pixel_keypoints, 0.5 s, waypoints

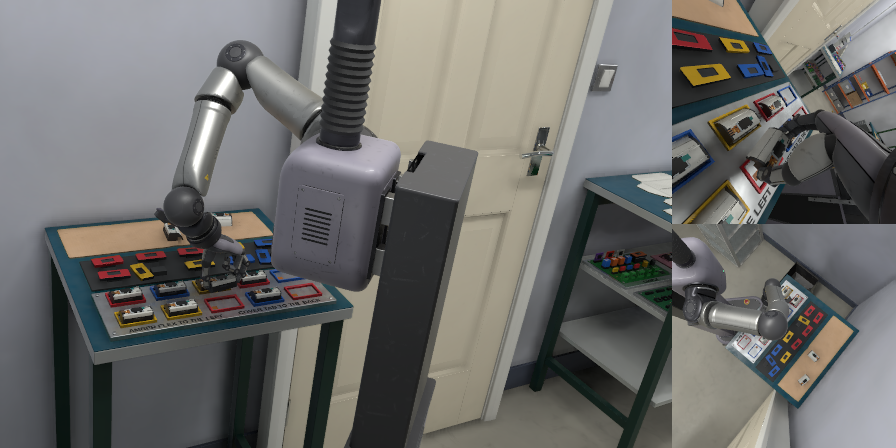R -221 106 1426, -13 90 42, 77 -17 61, 51, tips 13 7 105, 20 71 105, 5 71 105, -8 36 47. Base. Camera 1626, 13 -90 -41

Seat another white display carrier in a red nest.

R395519495377605500404598489t501516499i500493499m500492498r500500500 B500500500
